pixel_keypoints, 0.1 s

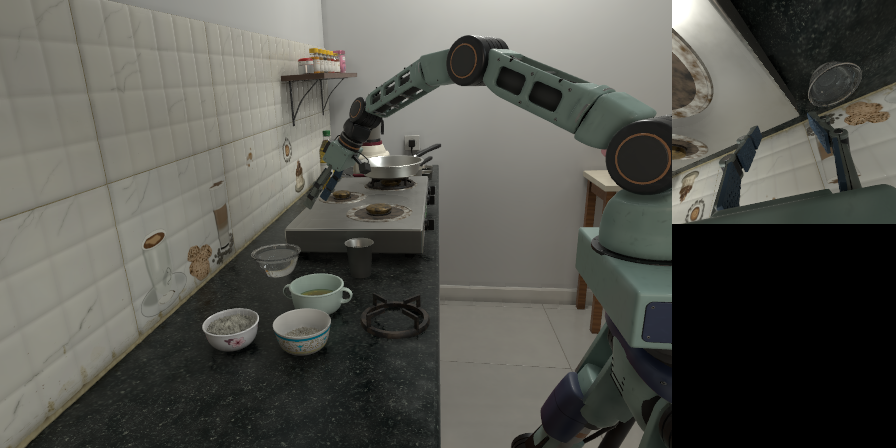R -50 -74 1327, -45 74 49, -46 28 -84, 82. Base. Camera 501, -6 -95 -29

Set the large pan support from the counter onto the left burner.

R501409500 B500534500
